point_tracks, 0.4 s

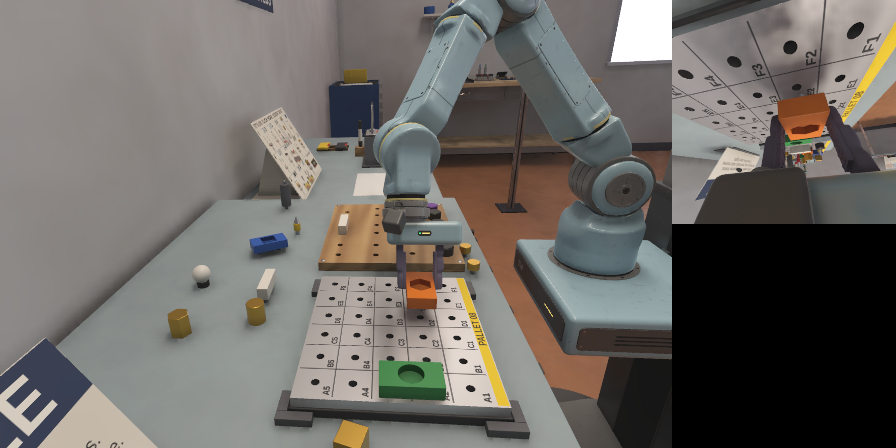R 103 83 601, 0 100 -2, 99 0 -12, 39. Base. Camera 359, -5 -92 -38
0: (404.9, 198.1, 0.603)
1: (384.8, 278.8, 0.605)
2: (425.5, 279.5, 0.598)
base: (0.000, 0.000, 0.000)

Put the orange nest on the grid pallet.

0: (404.5, 202.9, 0.606)
1: (387.4, 283.6, 0.605)
2: (422.6, 284.0, 0.600)
